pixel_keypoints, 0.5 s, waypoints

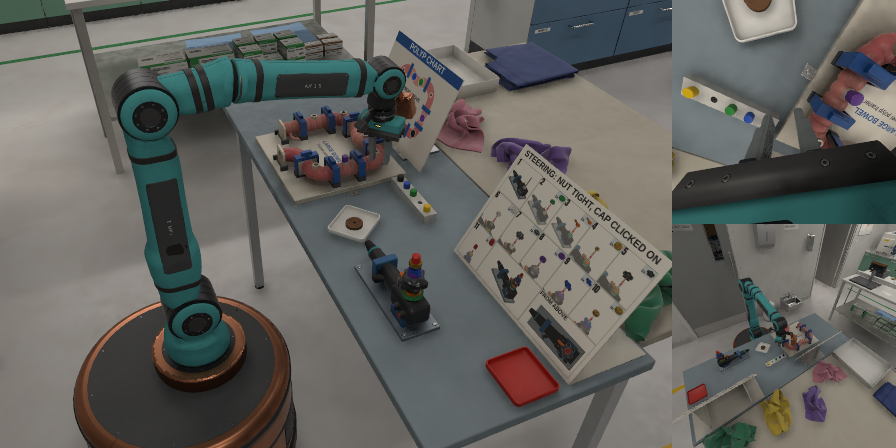R 112 -172 1615, 0 77 63, -90 -28 34, 28. Base. Camera 1848, 0 -78 -63

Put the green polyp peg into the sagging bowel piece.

R579373493585435495567430491 B500500500
